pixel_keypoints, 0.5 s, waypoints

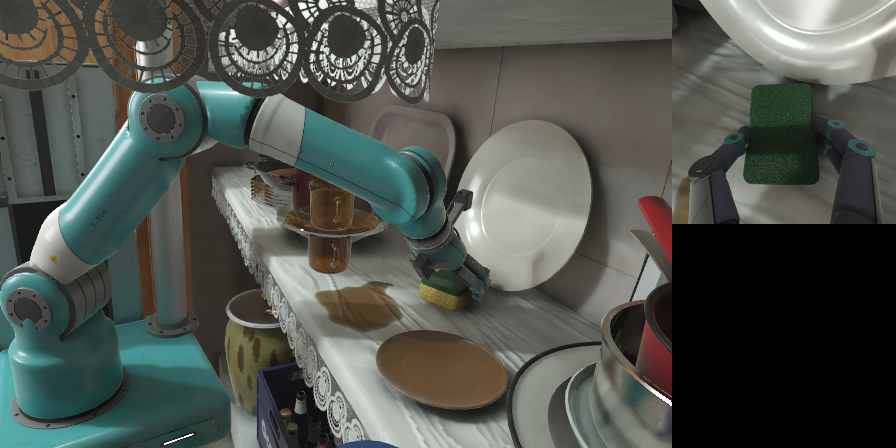R 173 84 677, 42 56 71, 74 24 -63, 59, tips 0 -39 122, 10 34 123, -10 34 123. Camera 307, 5 -95 -31

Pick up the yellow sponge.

R591510492607572469620578525t500541486i500465490m500465490
